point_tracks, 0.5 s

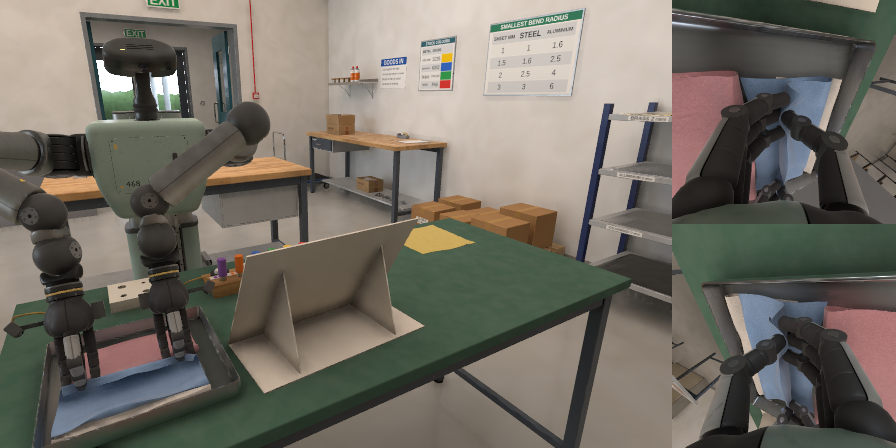R -462 282 748, 24 97 -9, -45 19 87, 0, tips 0 -7 144, 23 3 145, 0 11 147, -23 4 145. L -316 258 832, 22 97 -9, 45 -19 -87, 0, tips 0 6 143, 23 -3 145, 0 -11 147, -23 -4 144. Base. Camera 537, 0 -95 -30
0: (67.8, 313.5, 0.759)
1: (79.1, 379.8, 0.740)
2: (80.0, 378.3, 0.757)
3: (0.000, -0.007, 0.144)
4: (0.023, 0.003, 0.145)
5: (0.000, 0.011, 0.147)
6: (-0.023, 0.004, 0.145)
10: (166.7, 292.7, 0.843)
11: (178.5, 352.0, 0.823)
12: (177.3, 351.2, 0.840)
13: (0.000, 0.006, 0.143)
14: (0.023, -0.003, 0.145)
15: (0.000, -0.011, 0.147)
16: (-0.023, -0.004, 0.144)
base: (0.000, 0.000, 0.000)

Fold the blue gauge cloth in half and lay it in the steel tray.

0: (68.0, 313.3, 0.761)
1: (79.4, 379.4, 0.742)
2: (80.3, 377.9, 0.759)
3: (0.000, 0.000, 0.141)
5: (0.000, 0.003, 0.145)
10: (166.3, 292.4, 0.847)
11: (177.9, 351.4, 0.827)
12: (176.8, 350.6, 0.845)
13: (0.000, 0.000, 0.141)
15: (0.000, -0.004, 0.145)
